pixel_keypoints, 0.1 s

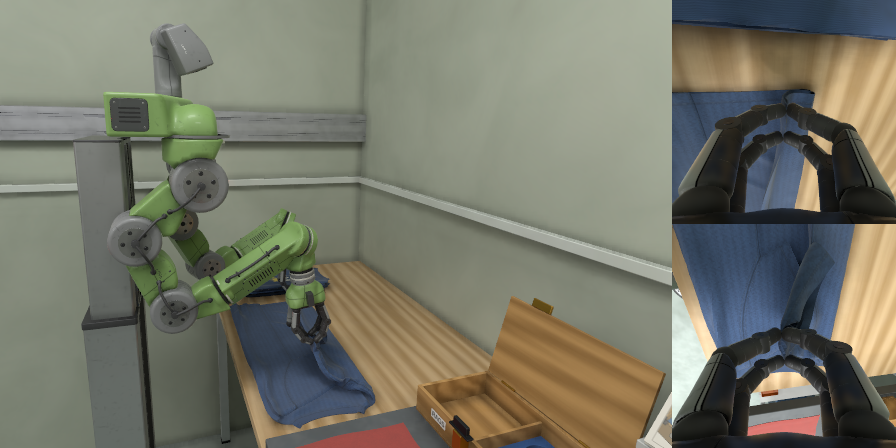R -62 280 1141, 11 96 26, 93 -19 31, 0, tips 18 -9 145, 18 5 143, -18 8 144, -18 -7 144. L -151 233 1640, 11 96 26, 93 -19 32, 0, tips 19 9 144, 18 -5 142, -18 -8 143, -18 7 144. Base. Camera 650, 2 -98 -22

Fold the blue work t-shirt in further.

R459614498461681498469678498t500521488i500474484m500471482r500529482 L450552499458597499452599499t500480489i500525485m500527484r500471482
